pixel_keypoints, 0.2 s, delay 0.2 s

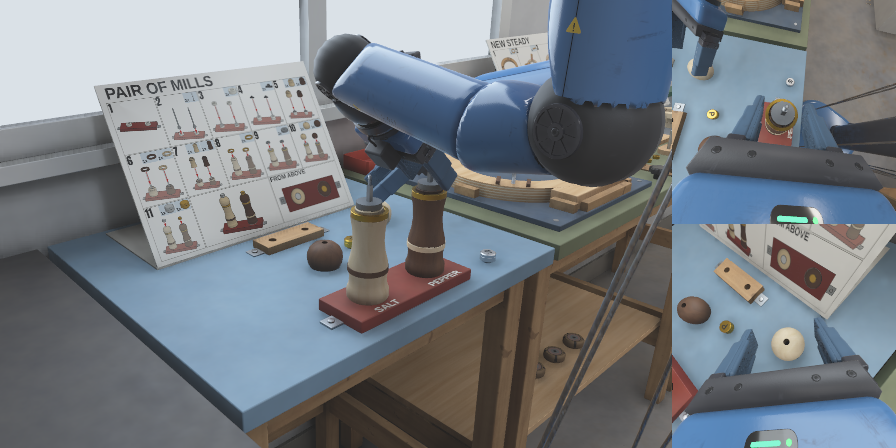R 73 -67 1143, -71 67 24, -4 -37 93, 80. L 130 -72 880, 53 48 70, 66 28 -70, 54. Base. Camera 422, 0 -93 -38

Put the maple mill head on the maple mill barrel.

R586405512 L525325470 B500500500
